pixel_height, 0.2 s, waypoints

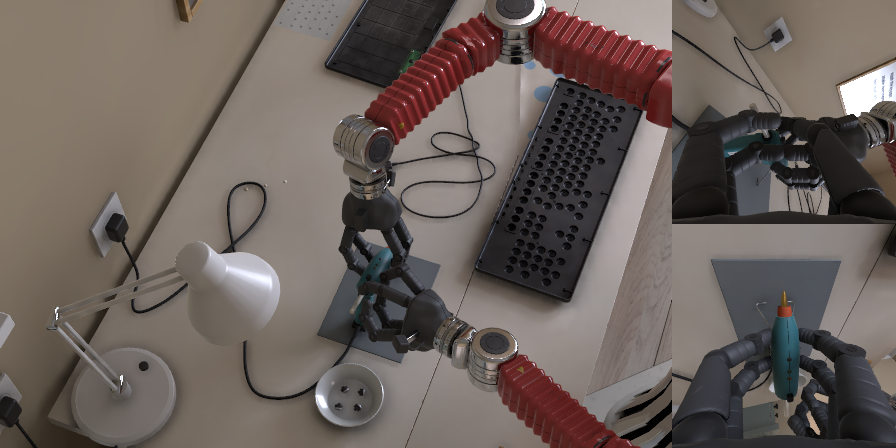R -13 1599 950, 7 92 -39, 93 -20 -31, 22, tips 19 -18 146, 18 21 146, -18 22 146, -18 -20 146. L -32 1544 873, -79 13 60, 22 -85 47, 0, tips 4 -3 145, 18 -11 123, -18 -6 121, -18 7 121. Camera 1671, -4 84 54, 100 5 0

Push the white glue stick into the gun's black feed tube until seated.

R377264073499500500485t500536478i500450466m500449466r500548466 L366288128500500500502t497505499i500495490m500496488r500503490
